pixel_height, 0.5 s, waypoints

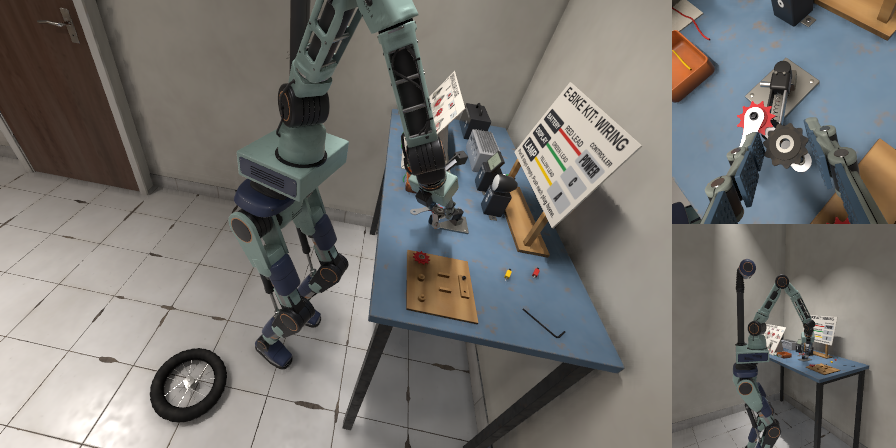R 343 539 709, 46 78 43, 72 -4 -69, 44. Base. Camera 662, 7 66 75, 99 -11 0

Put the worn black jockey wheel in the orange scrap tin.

R435186123473435507494 B500500500
